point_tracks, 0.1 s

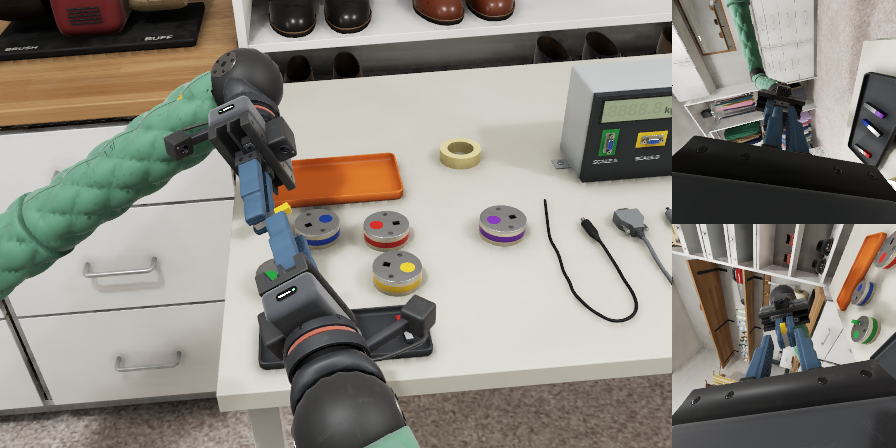R -45 14 687, -27 -69 68, 40 56 73, 31. L -76 -8 720, 14 75 -65, 39 56 73, 7. Camera 585, -5 -81 -59
0: (319.6, 337.3, 0.606)
1: (275.0, 222.3, 0.668)
2: (299.2, 251.4, 0.705)
10: (250.3, 134.8, 0.798)
11: (264.7, 222.7, 0.730)
12: (252.1, 207.5, 0.710)

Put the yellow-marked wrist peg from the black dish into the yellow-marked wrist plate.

0: (321.2, 330.8, 0.610)
1: (277.3, 221.0, 0.676)
2: (296.0, 243.7, 0.705)
10: (250.7, 134.9, 0.798)
11: (263.6, 221.1, 0.727)
12: (254.1, 209.5, 0.712)
